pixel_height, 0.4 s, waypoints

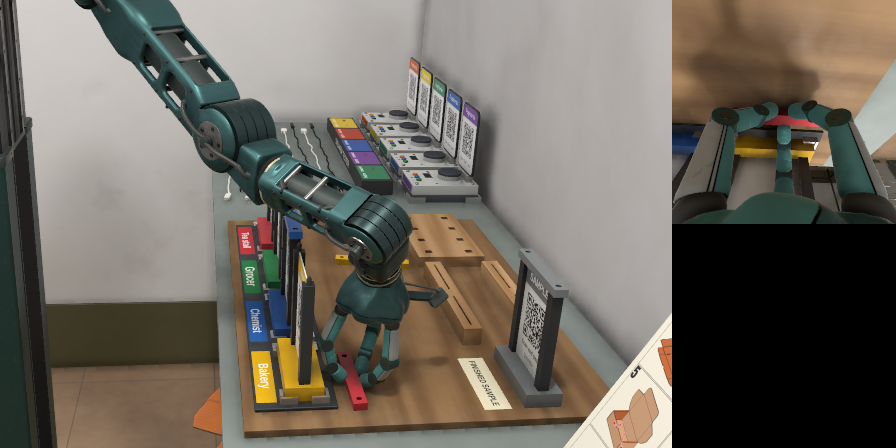R 60 606 1005, -13 99 -3, -29 -6 -95, 20, tips 0 -17 151, 13 8 150, -19 11 152. Base. Camera 633, 2 36 93, 100 -5 0

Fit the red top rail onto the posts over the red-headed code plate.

R358358048500500499484t500506497i493496496m514492493 B500500500
